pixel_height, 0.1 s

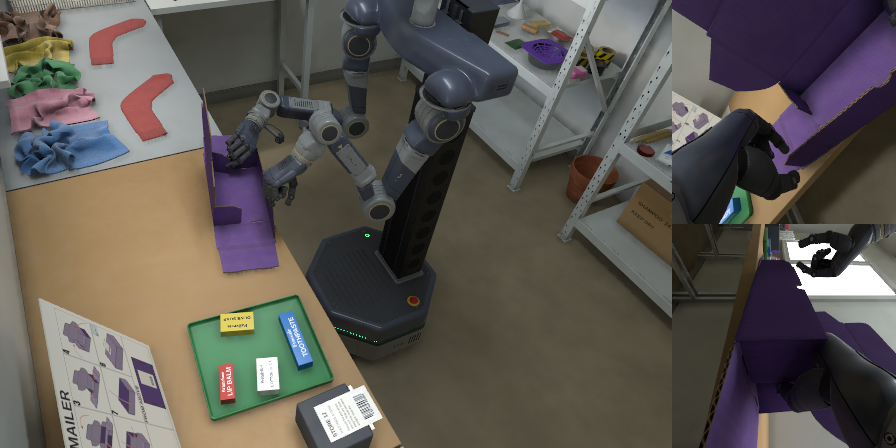R -221 1045 1230, -72 51 -47, 32 -36 -87, 0, tips 16 47 121, 23 60 122, 6 44 75, -10 40 66, -21 39 60. L -52 983 1014, 6 98 -21, 97 0 26, 15, tips 15 -24 125, 15 -65 125, 6 -44 74, -10 -40 66, -21 -39 59. Base. Camera 1087, 7 72 69, 100 -10 0

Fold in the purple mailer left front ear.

R226163035500499501500t504518491i498482491m500499499r500500500l499500499 L273210090498501500494t500494498i501505498m500500499r500500499l500500499 B500500500
